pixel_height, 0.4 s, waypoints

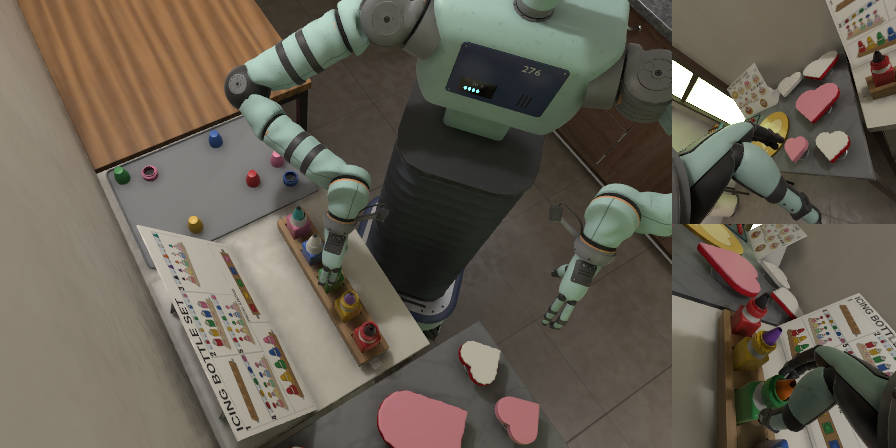R 61 1026 396, -1 100 0, -32 0 -95, 45, tips 13 10 104, 18 68 105, 3 68 105. L 459 892 298, 0 100 0, 31 0 95, 81, tips 13 10 103, 18 -89 104, 3 -90 105. Base. Camera 1137, 6 90 44, 100 -7 0

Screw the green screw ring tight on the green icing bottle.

R332267113501405498501t500500500i500499500m500500500 B500500500
